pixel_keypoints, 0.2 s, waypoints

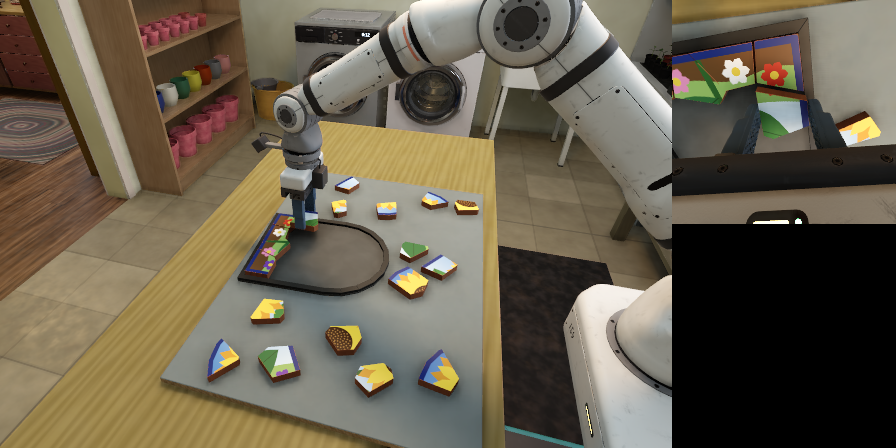R -62 -19 839, 0 80 60, 30 -57 76, 48. Camera 539, -1 -80 -60

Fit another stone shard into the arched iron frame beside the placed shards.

R466411503464501506473476500
